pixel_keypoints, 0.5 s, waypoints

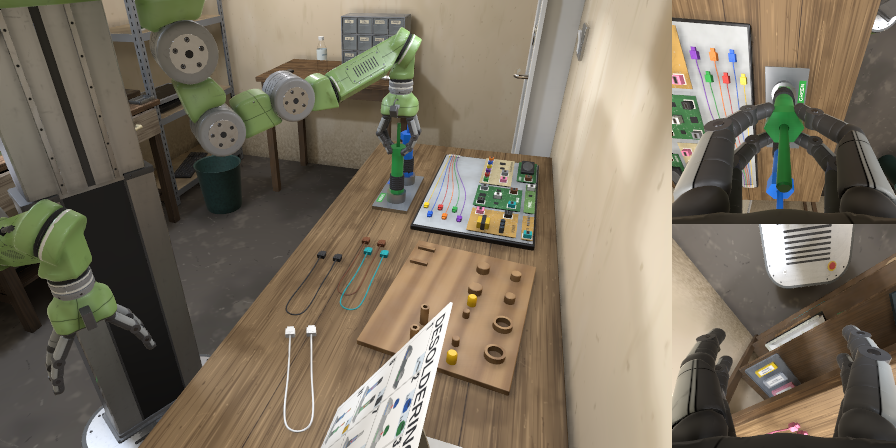R -398 227 783, 3 86 51, 78 -34 53, 126, tips 18 -74 147, 18 74 147, -18 74 147, -18 -74 147. L 166 -204 1227, 3 86 51, -94 -15 30, 20, tips 19 18 146, 18 -18 146, -18 -17 145, -18 18 145. Base. Camera 1427, -3 -86 -51

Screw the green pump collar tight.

L563320500560383504562388497t500487494i500520492m500519492r500481492 B500500500
